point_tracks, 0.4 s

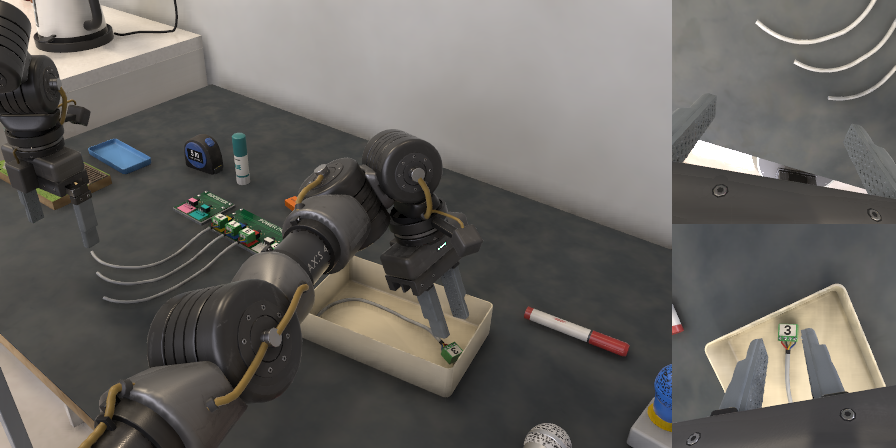R 139 115 822, 32 87 38, -68 49 -54, 30. L -387 1 945, 1 84 55, 84 29 -46, 110. Camera 619, -2 -84 -55
0: (421.7, 232.8, 0.776)
1: (460.1, 305.4, 0.835)
2: (435.8, 328.8, 0.808)
10: (38.9, 147.4, 0.879)
11: (91.6, 237.5, 0.915)
12: (31.7, 210.9, 0.975)

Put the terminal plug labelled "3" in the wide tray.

0: (427.4, 184.0, 0.704)
1: (469.0, 267.2, 0.764)
2: (442.7, 291.4, 0.737)
10: (38.6, 147.3, 0.879)
11: (91.4, 237.4, 0.915)
12: (31.5, 210.8, 0.975)
